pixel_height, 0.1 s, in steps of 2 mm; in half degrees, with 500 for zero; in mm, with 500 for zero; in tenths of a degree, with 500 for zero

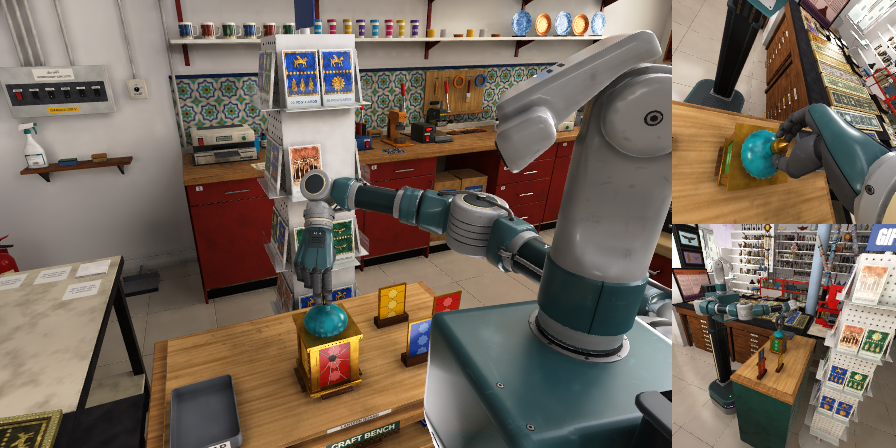R -32 457 685, 0 100 0, -9 0 -100, 23, tips 14 26 124, 24 64 125, 6 64 125, -10 43 56, -22 42 51. Base. Camera 1482, -1 40 92, 100 2 0

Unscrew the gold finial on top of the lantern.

R324293512500526500503t500498500i500502500m500502500r500500500l500500500 B500500500
